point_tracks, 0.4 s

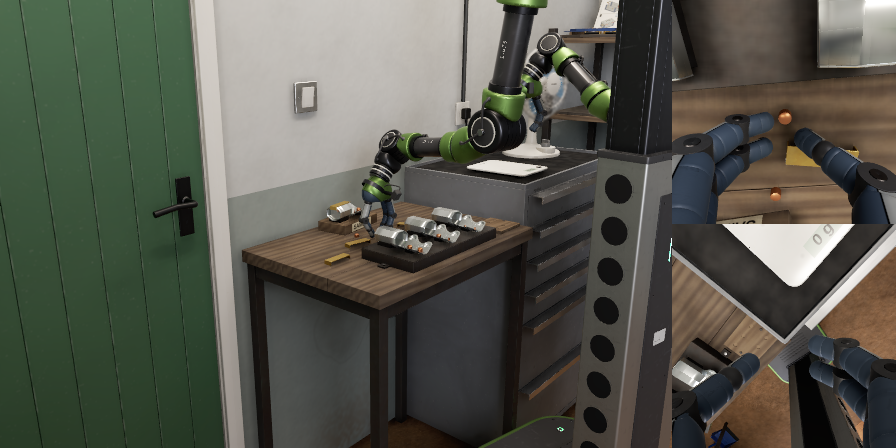R 564 -292 1940, 2 96 28, 100 -3 3, 39, tips 0 -29 145, 12 28 146, -12 28 146. L 114 19 1781, 3 96 28, -81 19 -55, 16, tips 0 17 145, 12 -17 147, -12 -16 146. Base. Camera 558, -2 -96 -28
0: (525.6, 84.9, 1.907)
1: (513.4, 126.0, 1.939)
2: (532.9, 125.5, 1.941)
3: (0.000, -0.029, 0.145)
4: (0.012, 0.028, 0.146)
5: (-0.012, 0.028, 0.146)
10: (375.9, 187.4, 1.748)
11: (371.3, 231.2, 1.771)
12: (381.6, 228.6, 1.791)
13: (0.000, 0.017, 0.145)
14: (0.012, -0.017, 0.147)
15: (-0.012, -0.016, 0.146)
base: (0.000, 0.000, 0.000)

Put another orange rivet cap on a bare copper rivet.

0: (525.5, 85.0, 1.907)
1: (513.3, 126.1, 1.939)
2: (532.8, 125.5, 1.941)
4: (0.012, 0.027, 0.147)
5: (-0.012, 0.027, 0.146)
10: (376.5, 191.5, 1.751)
11: (371.5, 235.1, 1.774)
12: (381.8, 232.6, 1.794)
